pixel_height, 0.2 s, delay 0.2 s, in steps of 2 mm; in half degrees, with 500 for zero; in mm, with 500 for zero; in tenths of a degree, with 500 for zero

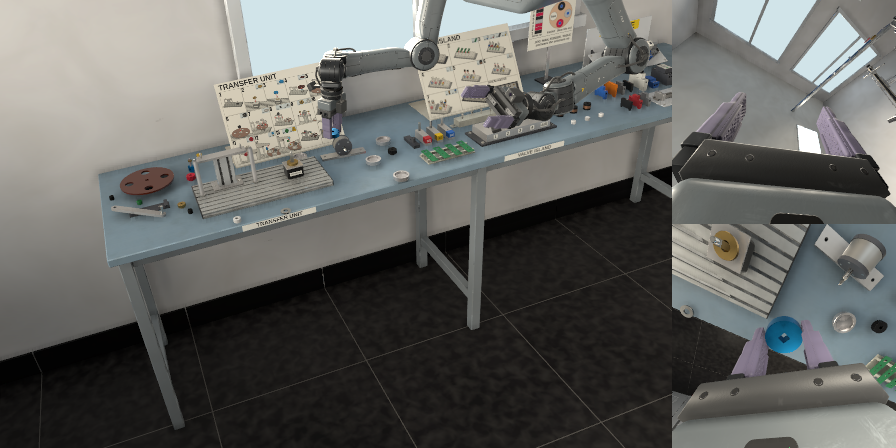R -90 879 1894, -8 100 5, 54 0 84, 45. L 285 630 1428, -82 -28 -50, 37 40 -84, 94. Base. Camera 1871, -5 55 84, 100 9 0

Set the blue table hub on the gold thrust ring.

R307133493491473489490 L478106620 B500500500
